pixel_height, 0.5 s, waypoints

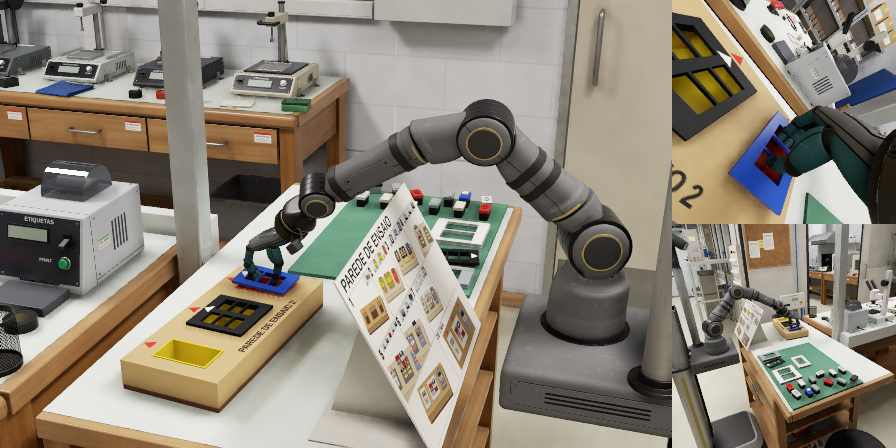R -136 720 1505, 1 99 13, -92 -5 40, 23, tips 13 22 105, 17 57 105, 3 57 105. Base. Camera 793, 0 38 93, 100 0 0

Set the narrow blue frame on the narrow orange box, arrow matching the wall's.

R265279069495499498485t499511497i501494499m500496499
